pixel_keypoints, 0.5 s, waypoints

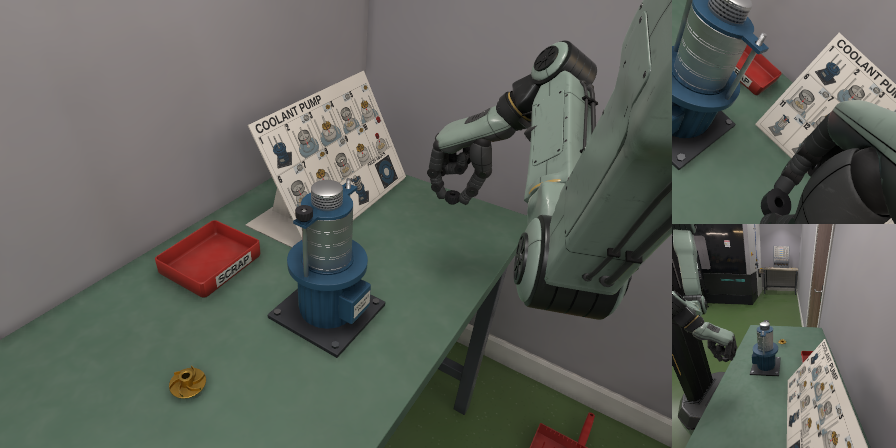R 210 -57 889, -2 82 57, -90 -26 35, 10, tips 20 36 148, 22 76 150, 9 54 76, -14 52 67. Camera 678, 1 -82 -58

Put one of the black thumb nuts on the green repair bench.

R637457598632537592622531590t503521493i503478492m500500500r500500500
